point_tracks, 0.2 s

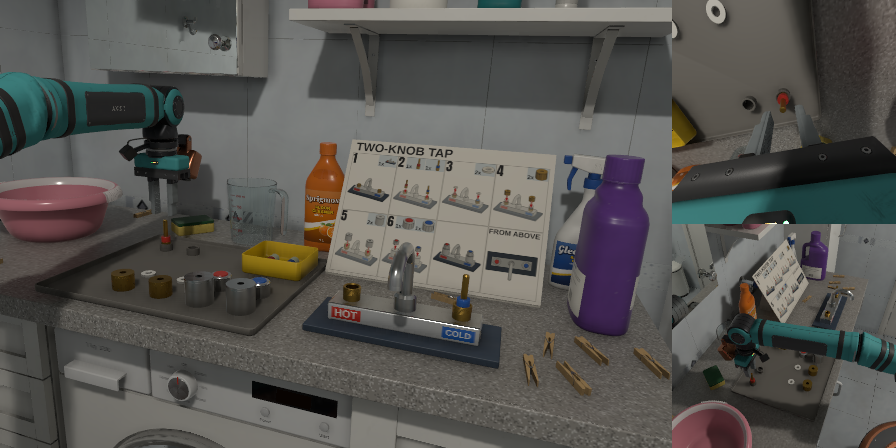R -380 -33 1145, -4 97 26, -95 -12 30, 32. Camera 381, 4 -96 -26
0: (161.0, 154.1, 1.114)
1: (173.4, 209.6, 1.137)
2: (153.6, 206.9, 1.152)

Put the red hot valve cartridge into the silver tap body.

0: (161.6, 160.9, 1.116)
1: (173.9, 216.1, 1.139)
2: (154.2, 213.4, 1.155)
